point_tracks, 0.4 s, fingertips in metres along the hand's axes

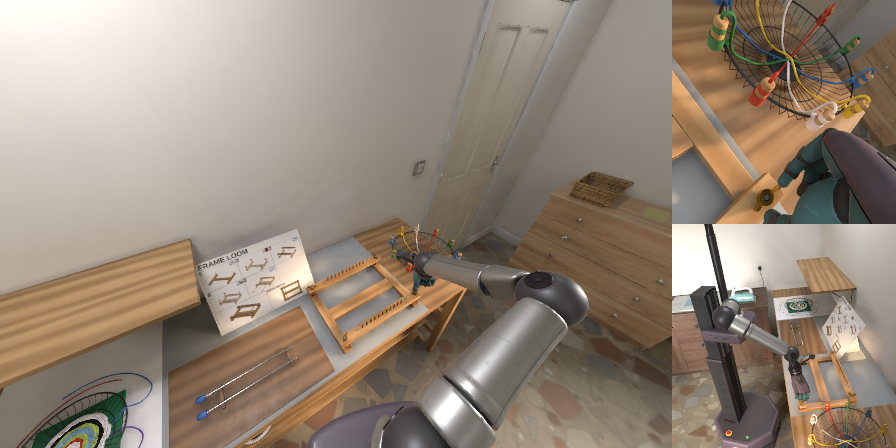R 339 268 942, -11 87 48, 62 -31 72, 13, tips 15 27 124, 15 67 126, 6 44 74, -10 40 66, -22 39 59. Base. Camera 889, 0 -80 -60
0: (424.2, 264.5, 0.885)
1: (414.2, 288.9, 0.930)
2: (417.0, 284.8, 0.954)
3 thumb: (0.015, 0.027, 0.124)
4 index: (0.015, 0.067, 0.126)
5 middle: (0.006, 0.044, 0.074)
6 ring: (-0.010, 0.040, 0.066)
7 little: (-0.022, 0.039, 0.059)
base: (0.000, 0.000, 0.000)

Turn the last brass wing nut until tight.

0: (422.6, 267.6, 0.898)
1: (414.2, 292.1, 0.942)
2: (415.8, 287.4, 0.968)
4 index: (0.015, 0.066, 0.126)
5 middle: (0.006, 0.044, 0.073)
6 ring: (-0.010, 0.040, 0.065)
7 little: (-0.021, 0.040, 0.058)
